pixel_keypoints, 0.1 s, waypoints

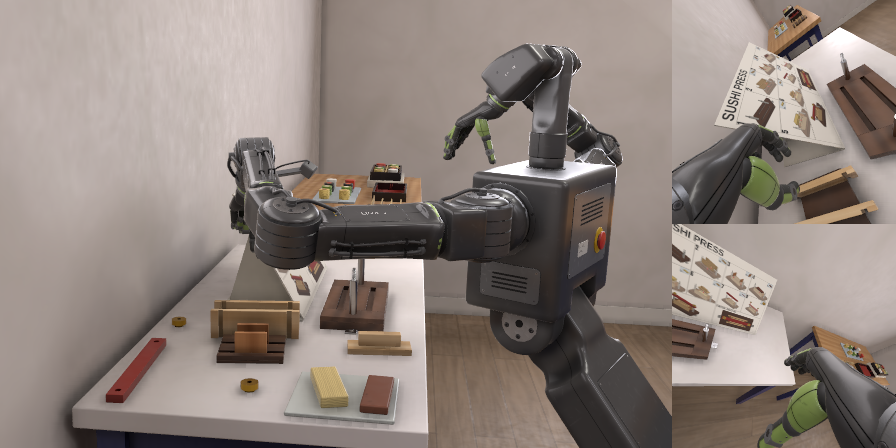R 320 -161 1801, -3 98 21, -81 -14 57, 96, tips 15 -12 123, 21 106 124, 4 106 125, -13 107 122, -28 104 102. L -153 47 1487, -2 98 20, 16 20 -97, 36, tips 15 -21 125, 24 -72 126, 6 -73 125, -10 -40 66, -22 -39 60. Base. Camera 528, 2 -98 -21

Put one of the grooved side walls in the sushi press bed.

R636327501655405501611399501 L421484502419577504421567501t500495499i500504499m500504499r500500500l500500500 B500501500
